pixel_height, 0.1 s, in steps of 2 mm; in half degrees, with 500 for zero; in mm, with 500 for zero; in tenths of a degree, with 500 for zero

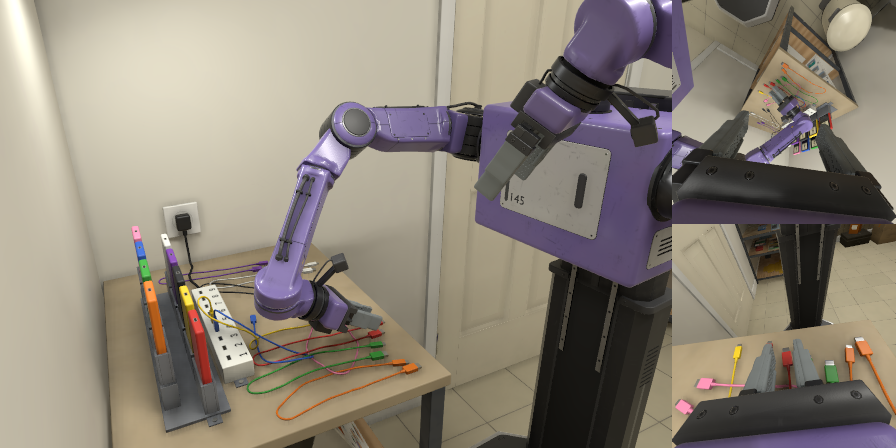R 48 517 802, 76 52 40, 47 0 -88, 27. L 214 184 607, -39 86 33, -65 0 -76, 94. Base. Camera 1343, -1 37 93, 100 3 0

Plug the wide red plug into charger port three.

R368319411500500502501 L505175580500500500500 B500500500
